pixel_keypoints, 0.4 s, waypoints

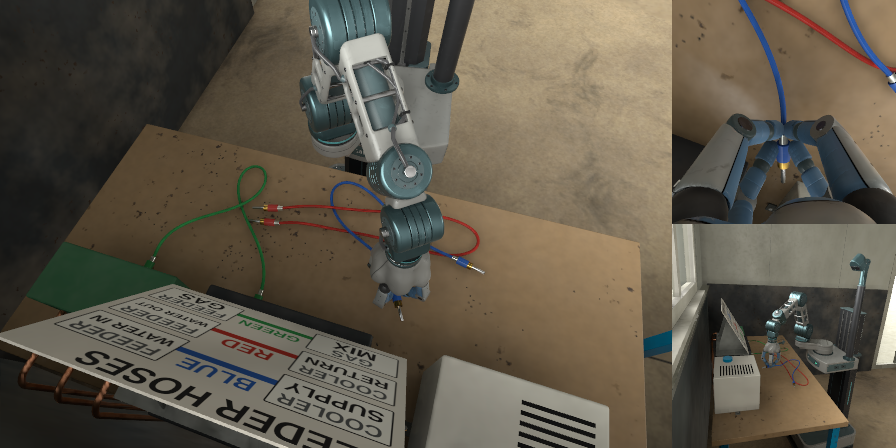R 117 121 777, 4 47 88, 81 50 -30, 14, tips 0 -13 157, 12 0 158, 0 20 155, -22 0 157. Base. Camera 830, -4 -47 -88

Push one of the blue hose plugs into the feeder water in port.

R531572510527598508532609510t500523486i467500475m500472483r532500480 B500500500
